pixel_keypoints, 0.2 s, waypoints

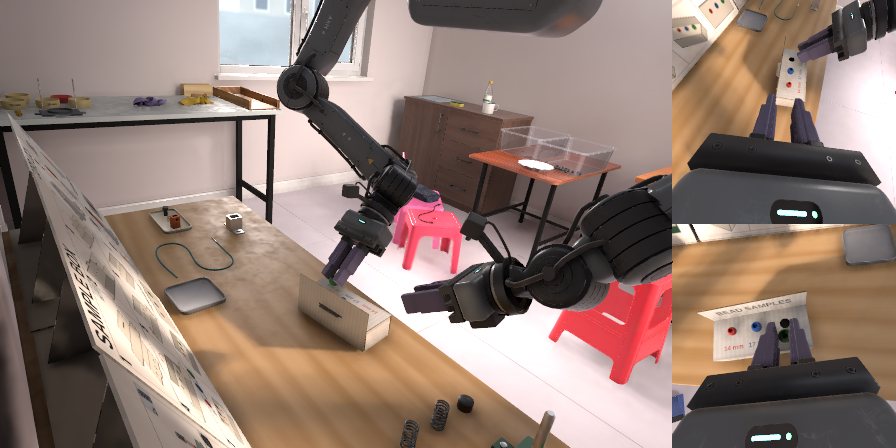R -2 94 804, -56 80 -22, -73 -34 60, 19. L 120 109 635, -66 23 71, 67 -24 70, 24. Base. Camera 1285, 9 -91 -41

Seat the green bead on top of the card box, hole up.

R533497499504580502492569497 L655592501587602501571618501 B500500500
